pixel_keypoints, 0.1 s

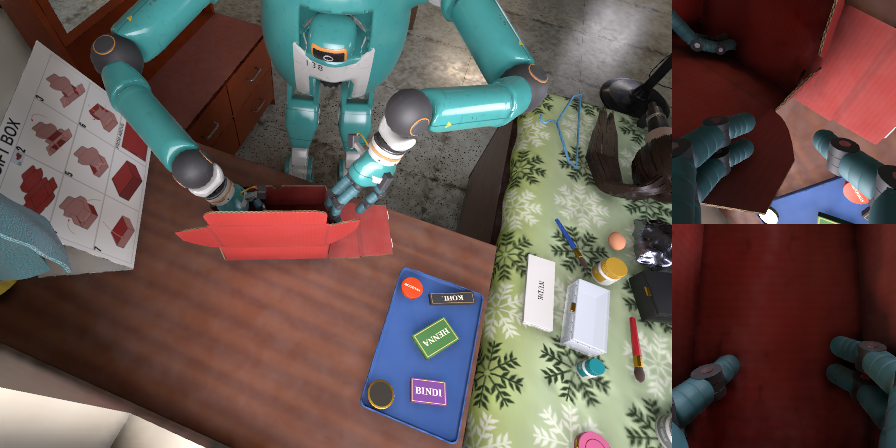R -167 9 883, 41 47 78, 10 83 -55, 69, tips 0 -44 144, 12 43 146, -12 41 145. L 26 -28 753, -37 61 70, 81 -16 57, 45, tips 0 31 145, 12 -30 147, -12 -32 147. Base. Camera 796, 6 -51 -86

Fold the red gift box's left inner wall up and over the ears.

R397468510428481512428532510t500498500i500500500m500506502 L544395556529456547507461554t500501500i500499500m500501499 B500500500
